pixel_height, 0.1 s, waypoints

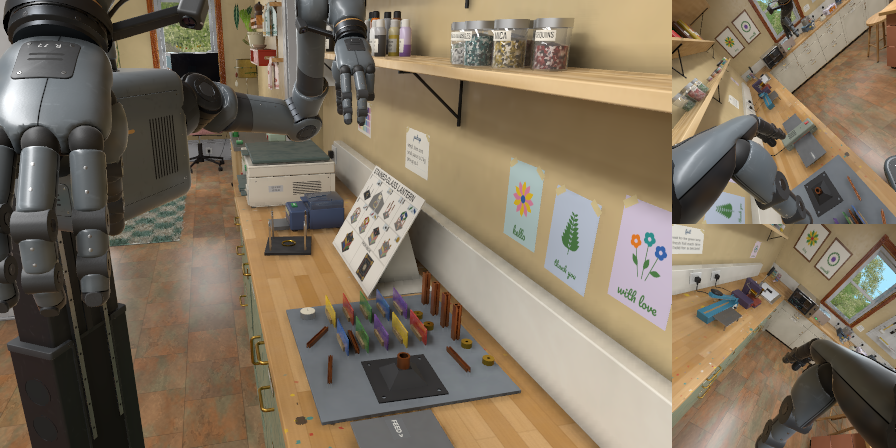R -160 130 333, -1 100 0, 19 1 -98, 96, tips 17 -13 122, 29 106 123, 6 107 125, -18 107 121. L 22 128 1012, 0 100 1, -19 -1 98, 96, tips 17 12 122, 29 -106 124, 6 -106 125, -13 -40 68. Base. Camera 660, 0 32 95, 100 0 0

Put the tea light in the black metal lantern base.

R092247529500500500500t500500500 L352137481500500500472t500482502i498519501m500519500r500499498 B500500500
